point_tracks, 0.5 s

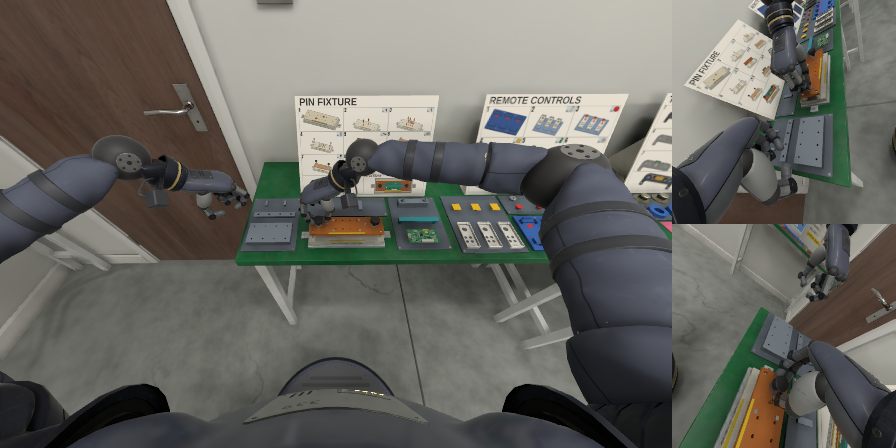R -49 -14 607, 0 62 79, -99 -10 9, 18, tips 14 29 124, 24 62 125, 6 62 125, -10 41 56, -22 42 51. L -262 -29 560, 1 61 79, -81 46 -35, 11, tips 18 -28 106, 17 -66 108, 7 -43 74, -10 -40 66, -21 -39 59. Base. Head 0 52. Camera 1349, 0 -61 -79
0: (313.4, 184.7, 0.513)
1: (323.9, 218.6, 0.606)
2: (310.1, 217.2, 0.609)
3: (0.014, 0.029, 0.124)
4: (0.024, 0.062, 0.125)
5: (0.006, 0.062, 0.125)
6: (-0.010, 0.041, 0.056)
7: (-0.022, 0.042, 0.051)
10: (208.6, 173.4, 0.465)
11: (224.0, 214.1, 0.554)
12: (236.3, 208.5, 0.565)
13: (0.018, -0.028, 0.106)
14: (0.017, -0.066, 0.108)
15: (0.007, -0.043, 0.074)
16: (-0.010, -0.040, 0.066)
17: (-0.021, -0.039, 0.059)
base: (0.000, 0.000, 0.000)
head: (0.000, 0.908)

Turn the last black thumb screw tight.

0: (313.8, 185.4, 0.512)
1: (319.7, 221.2, 0.601)
2: (314.6, 216.0, 0.612)
3: (0.016, 0.041, 0.121)
4: (0.022, 0.055, 0.123)
5: (0.006, 0.054, 0.122)
6: (-0.010, 0.044, 0.055)
10: (208.7, 173.7, 0.465)
11: (224.1, 214.3, 0.554)
12: (236.5, 208.7, 0.565)
13: (0.017, -0.028, 0.106)
base: (0.000, 0.000, -0.001)
head: (-0.002, 0.908)
